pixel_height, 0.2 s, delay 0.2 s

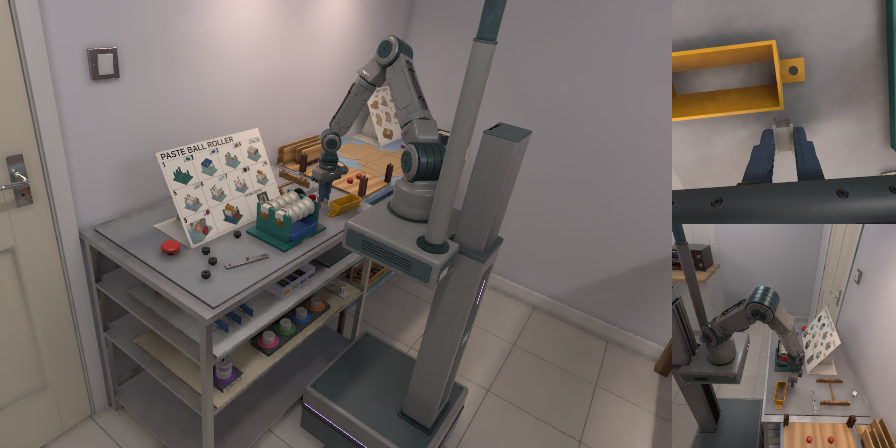R 44 748 1558, 0 100 0, -70 0 -71, 18. Base. Camera 804, 6 48 88, 99 -12 0

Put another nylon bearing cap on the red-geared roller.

R323194067500500500482 B500500500
